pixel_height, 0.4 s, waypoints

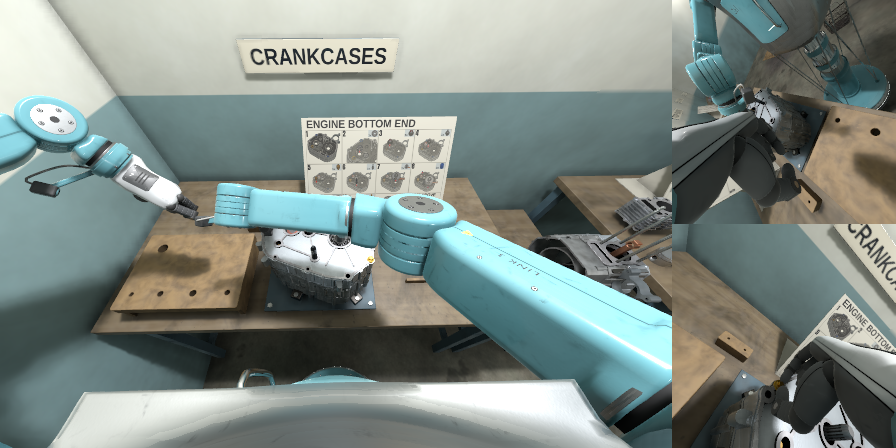R -166 470 355, 0 100 0, 11 0 99, 1, tips 15 34 106, 19 55 109, 6 45 63. L -340 381 323, -6 96 26, -94 -14 30, 8, tips 17 -31 107, 18 -64 108, 6 -44 74. Base. Camera 653, 0 79 61, 100 0 0

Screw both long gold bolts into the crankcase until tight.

R271225186500496500503t500497500i500502500m500500500 L182213271t500500500i499500500m500500500 B500500500
